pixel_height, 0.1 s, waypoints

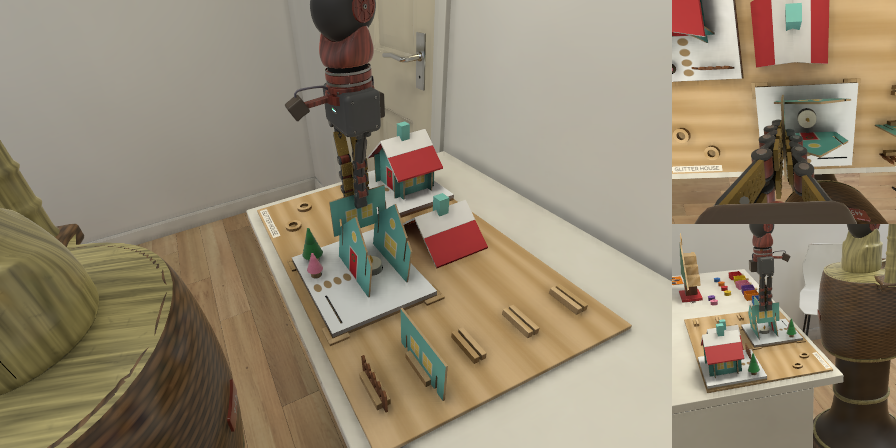R 1 331 558, 0 100 0, 39 1 -92, 2. Camera 475, -6 57 82, 99 11 0

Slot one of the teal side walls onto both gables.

R358198138500500500498
